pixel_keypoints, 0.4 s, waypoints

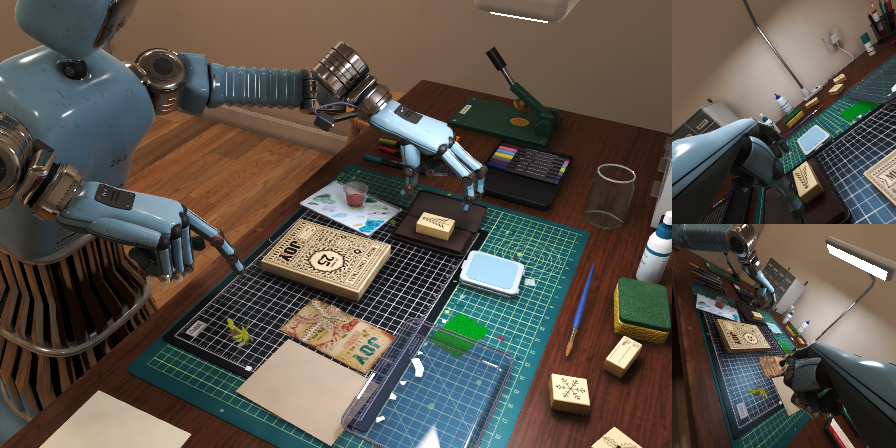R -197 63 800, -2 82 57, 99 -5 10, 0, tips 34 119 86, 31 166 127, 6 62 69, -9 58 64, -21 58 57. L 156 -45 1028, 8 84 54, -89 -18 41, 84, tips 16 -39 127, 25 -140 128, 7 -139 128, -9 -63 71, -21 -61 63. Camera 631, 2 -82 -57

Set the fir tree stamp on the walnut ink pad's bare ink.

R327451501t501500500i500500500m500500501r500500500l500500501 L593281533564381530621394533t499501500i500500500m500500500r500500500l501500500
